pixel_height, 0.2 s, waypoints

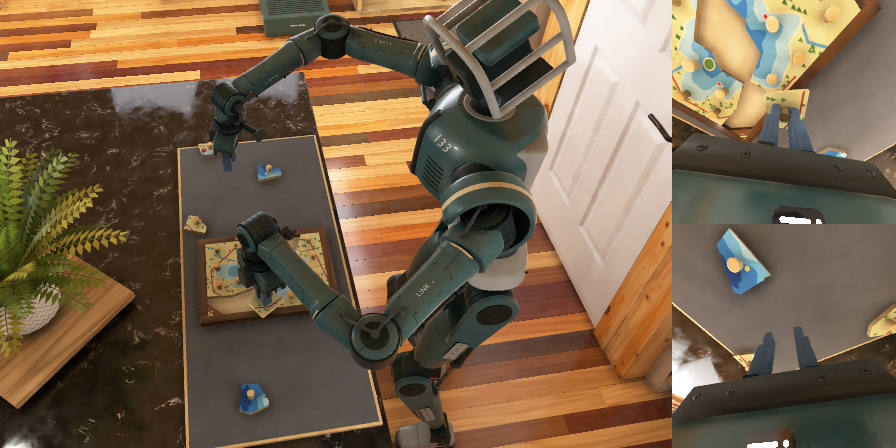R -241 1161 1211, -8 100 5, -16 3 -99, 27. L -125 1154 797, 0 100 -1, 60 -1 -80, 13. Base. Camera 1236, 2 75 66, 100 -2 0

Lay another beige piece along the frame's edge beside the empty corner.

R218147074499518503500 L250287082501546500487 B500500500
